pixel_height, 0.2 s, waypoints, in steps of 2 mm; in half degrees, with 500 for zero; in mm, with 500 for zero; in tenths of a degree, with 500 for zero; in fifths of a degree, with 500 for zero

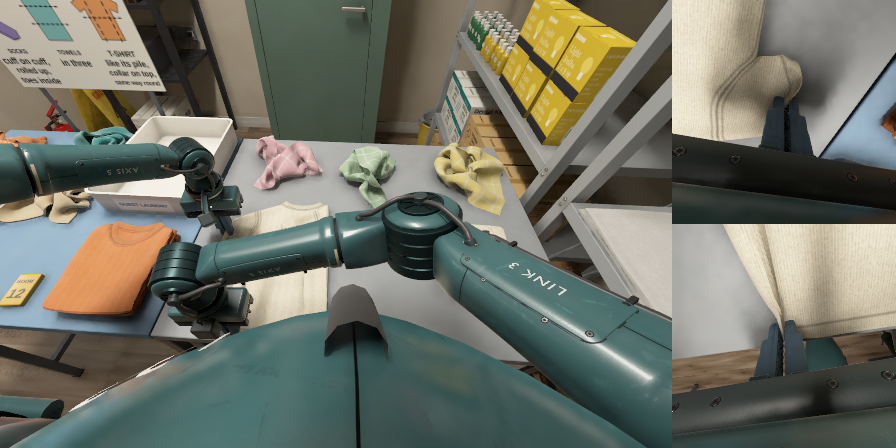R -196 516 170, 0 100 0, 100 0 0, 4. L -261 516 399, 0 100 0, -100 0 -8, 3. Base. Head 3 51. Camera 1350, 0 78 63, 100 0 0

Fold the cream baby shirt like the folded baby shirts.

R231324423500501501502 L226221432500500500497 B499500500
